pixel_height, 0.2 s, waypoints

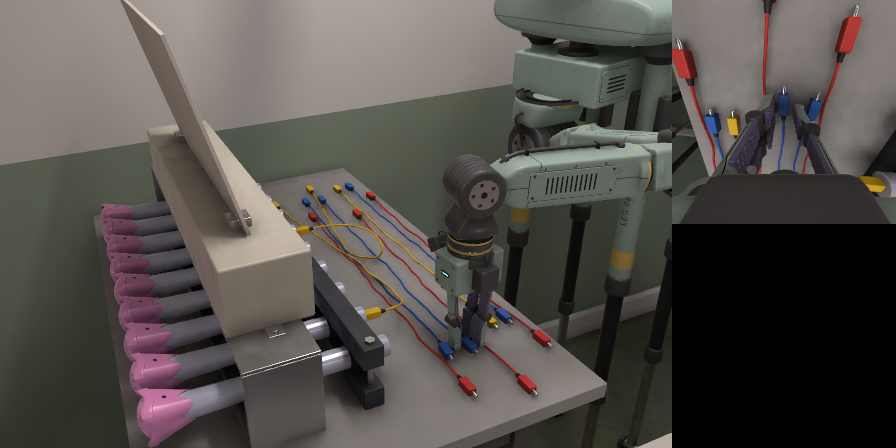R 174 580 766, 0 100 0, -88 0 -48, 23. Base. Camera 600, -2 45 89, 100 4 0

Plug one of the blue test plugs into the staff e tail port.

R464333021500500500477
